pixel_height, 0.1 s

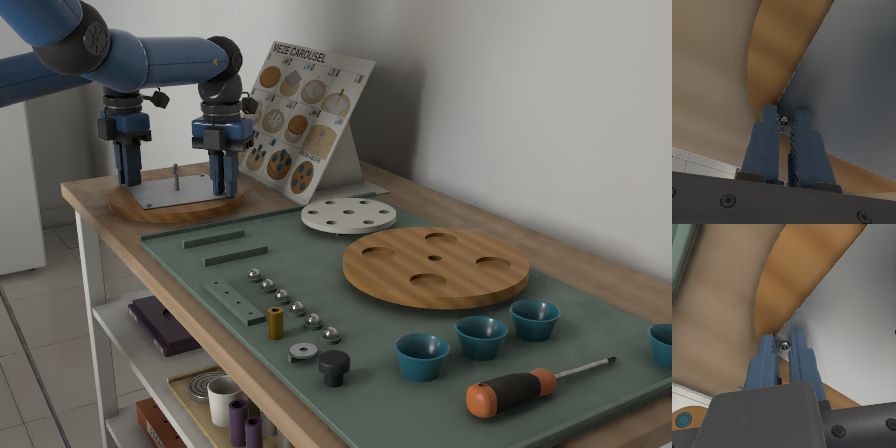R -194 392 1284, 0 100 0, -96 0 27, 13. L -377 391 1344, 0 100 0, 70 0 -72, 14. Base. Camera 429, 0 34 94, 100 0 0

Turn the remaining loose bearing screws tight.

R224179052500500500500 L128169052500500500500 B500500500
